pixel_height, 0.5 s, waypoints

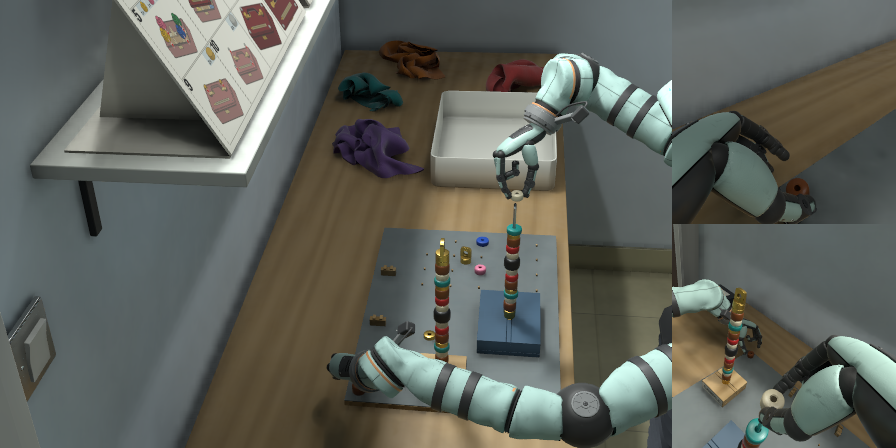R 256 873 1441, 3 91 -42, -100 0 -7, 8, tips 13 24 104, 13 52 105, 5 37 53. L -24 1124 1282, 21 82 54, 93 0 -36, 26, tips 12 -13 104, 13 -66 105, 6 -37 62. Base. Camera 1176, -3 54 84, 100 5 0

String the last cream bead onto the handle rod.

R515191303500500500492t501510497i501490497m500500500 L357374052500500500501t500500500m500500500
